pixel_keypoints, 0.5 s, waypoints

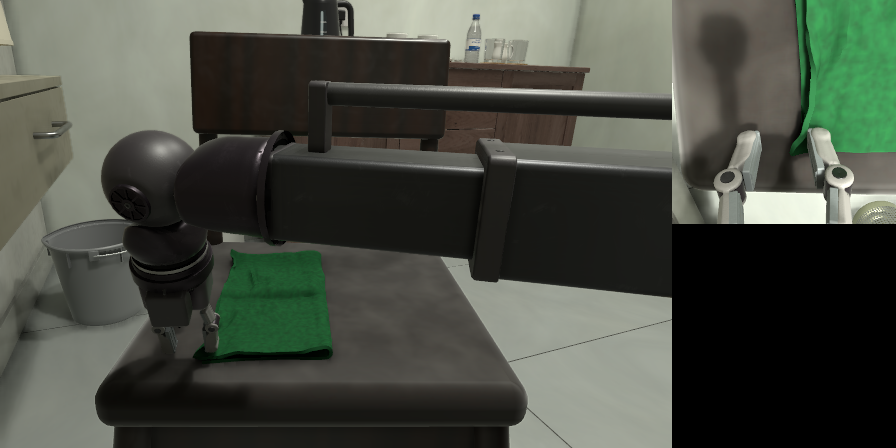R -151 120 465, -6 79 60, 99 -1 10, 30. Camera 755, 3 -95 -32

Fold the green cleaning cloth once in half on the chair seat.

R331544467332660497377658496
